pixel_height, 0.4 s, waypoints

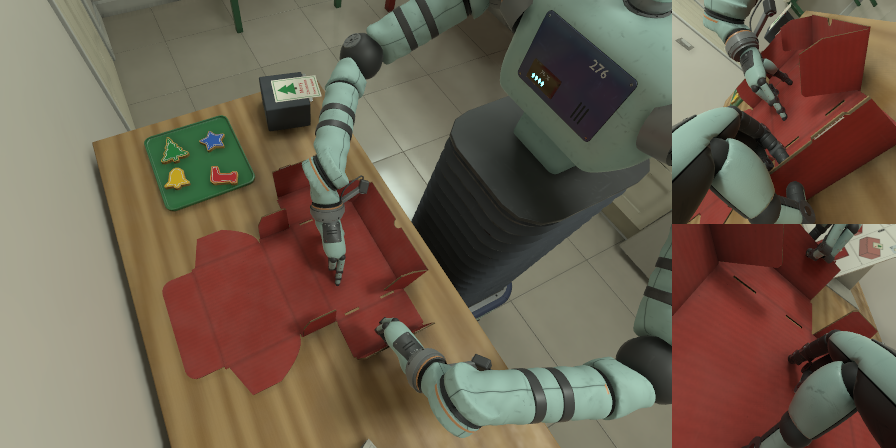R 33 749 329, 0 100 1, 12 1 -99, 62, tips 13 -12 102, 13 91 103, 5 36 62. L 131 710 154, -10 98 14, 58 18 -79, 11, tips 14 -17 90, 16 -44 91, 5 -37 62. Base. Camera 759, 4 87 48, 100 -5 0

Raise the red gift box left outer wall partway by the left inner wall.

R333260000499500500485t499506501i501501499m500500500 L389341049500500500493t501493500i500501501m500499500 B500500500
